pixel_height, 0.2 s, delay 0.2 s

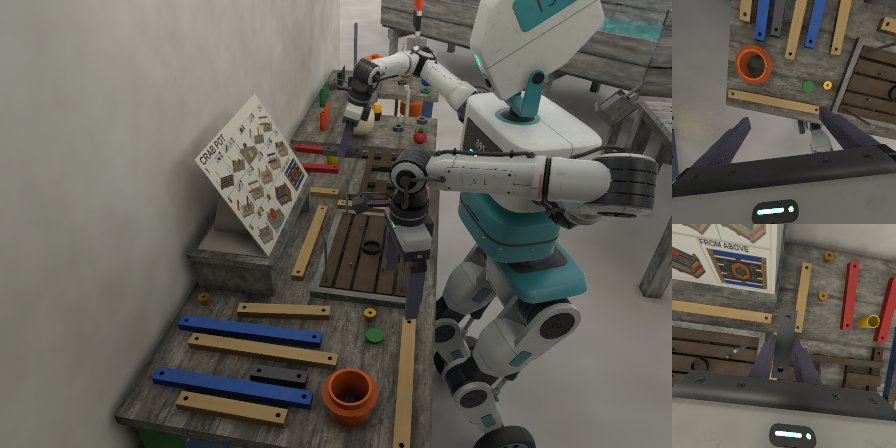R 16 694 1374, -26 96 5, 19 0 98, 30. L 122 649 699, 0 100 0, -17 0 98, 128. Base. Camera 900, 0 58 81, 100 1 0

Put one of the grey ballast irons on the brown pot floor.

R361159224500499499485 L400286251500500500500 B500500500
